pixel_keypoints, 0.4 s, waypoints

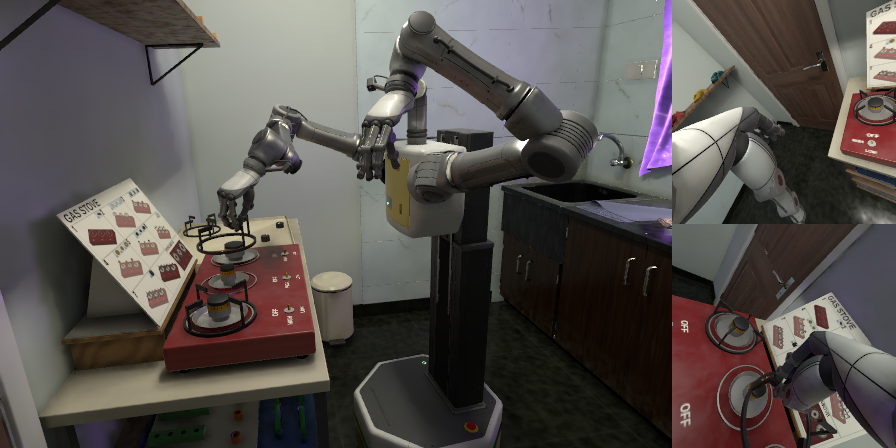R -264 3 1093, -12 94 32, -63 18 -75, 0, tips 17 42 133, 26 56 135, 6 56 135, -11 46 60. L 86 -112 816, 4 96 28, 53 -26 81, 104, tips 9 10 133, 25 -112 135, 6 -113 135, -11 -113 131. Base. Camera 535, -4 -96 -28

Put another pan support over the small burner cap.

R405468459405534461399536461t503544474i493475486m498479485r500499501 L542320500555408500528422500 B500500500
